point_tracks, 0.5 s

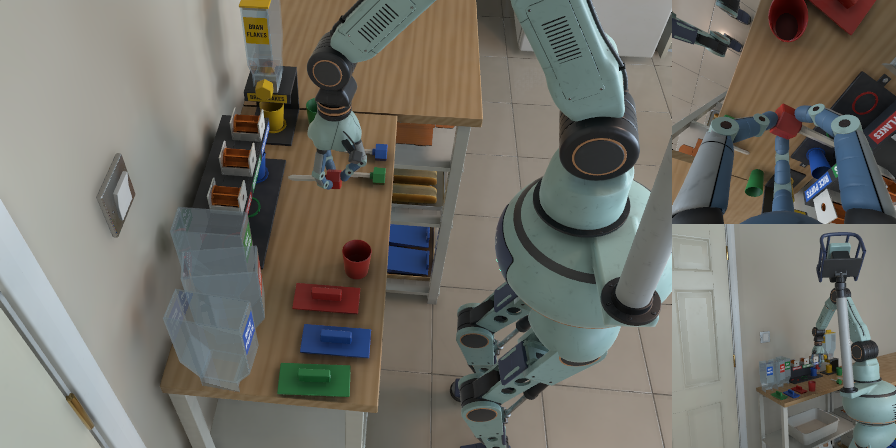R -2 -94 1261, 1 68 73, -99 -7 7, 27, tips 0 -16 145, 22 10 146, -21 10 147. Base. Camera 1878, -1 -64 -76
0: (333.5, 123.6, 1.173)
1: (346.2, 174.3, 1.259)
2: (321.7, 172.6, 1.262)
3: (0.000, -0.016, 0.145)
4: (0.022, 0.010, 0.146)
5: (-0.021, 0.010, 0.147)
base: (0.000, 0.000, 0.000)

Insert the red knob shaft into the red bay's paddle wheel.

0: (298.2, 146.9, 1.120)
1: (310.1, 195.9, 1.210)
2: (292.5, 194.6, 1.212)
3: (0.000, -0.003, 0.138)
4: (-0.005, -0.001, 0.132)
5: (0.005, -0.001, 0.132)
